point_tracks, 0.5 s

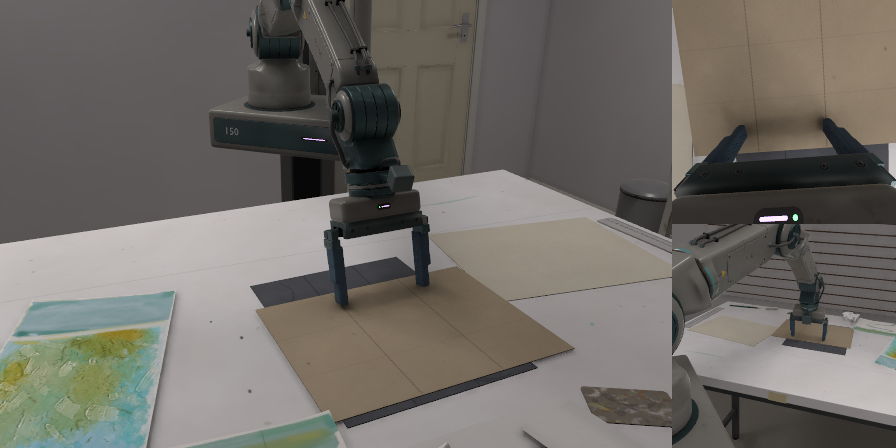R 61 81 787, 11 98 14, -91 15 -39, 110. Camera 390, 1 -92 -38
0: (373.0, 193.8, 0.770)
1: (424.0, 275.2, 0.813)
2: (337.0, 294.4, 0.762)

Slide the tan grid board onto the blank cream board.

0: (419.4, 180.9, 0.825)
1: (464.7, 257.6, 0.868)
2: (386.2, 274.6, 0.817)
